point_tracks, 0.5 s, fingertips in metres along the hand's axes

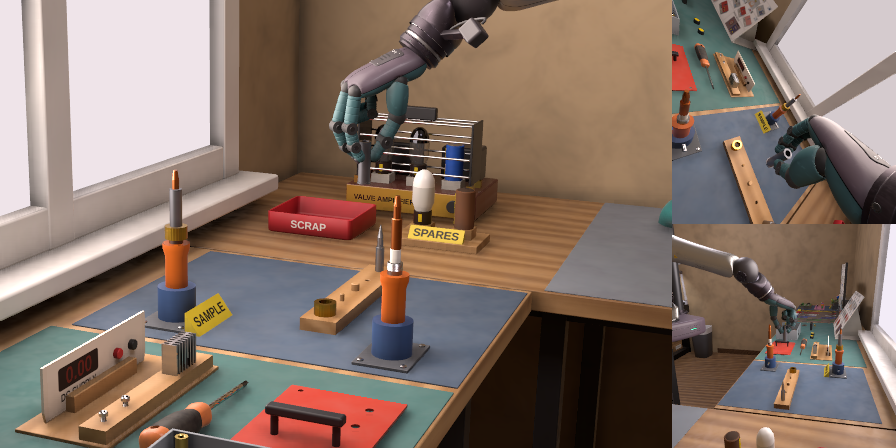R 40 -92 1423, -11 96 27, -96 -4 -28, 7, tips 16 37 123, 24 59 125, 6 59 124, -10 42 56, -22 41 51. Camera 471, 2 -97 -25
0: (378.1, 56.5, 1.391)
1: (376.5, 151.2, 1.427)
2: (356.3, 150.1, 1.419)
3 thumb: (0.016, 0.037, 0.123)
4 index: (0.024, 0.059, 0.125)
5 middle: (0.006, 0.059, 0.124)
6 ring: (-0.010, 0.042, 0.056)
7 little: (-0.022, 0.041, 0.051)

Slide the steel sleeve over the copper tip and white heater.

0: (405.4, 35.0, 1.257)
1: (400.5, 140.0, 1.292)
2: (383.8, 139.0, 1.286)
3 thumb: (0.017, 0.049, 0.118)
4 index: (0.022, 0.054, 0.122)
5 middle: (0.006, 0.053, 0.122)
6 ring: (-0.010, 0.042, 0.057)
7 little: (-0.021, 0.041, 0.051)
